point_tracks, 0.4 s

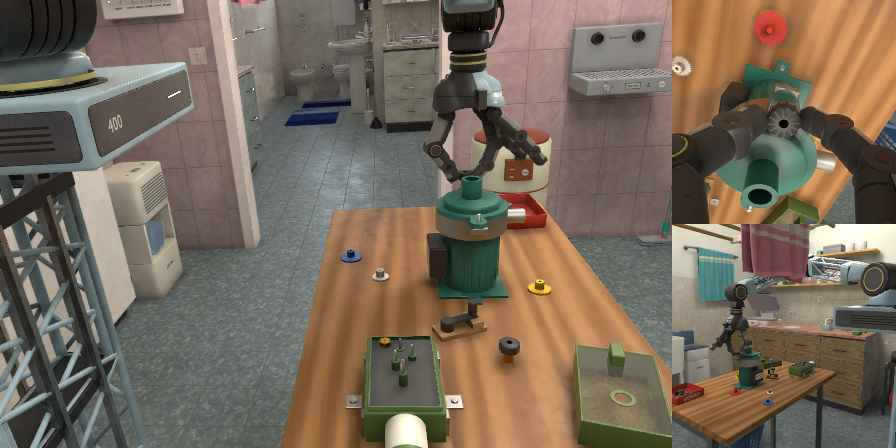R 235 -98 944, 8 92 39, 98 -13 12, 22, tips 0 -24 173, 30 122 159, 0 21 179, -30 126 155. Base. Camera 488, -7 -92 -39
0: (466.0, 102.3, 0.897)
1: (453.3, 170.5, 0.942)
2: (475.6, 167.6, 0.947)
3: (0.000, -0.024, 0.173)
4: (0.030, 0.122, 0.159)
5: (0.000, 0.021, 0.179)
6: (-0.030, 0.126, 0.155)
base: (0.000, 0.000, 0.000)

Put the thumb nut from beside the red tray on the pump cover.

0: (465.2, 103.8, 0.897)
1: (455.9, 169.9, 0.950)
2: (471.1, 171.2, 0.937)
3: (0.000, -0.019, 0.172)
4: (0.030, 0.126, 0.156)
5: (0.000, 0.006, 0.174)
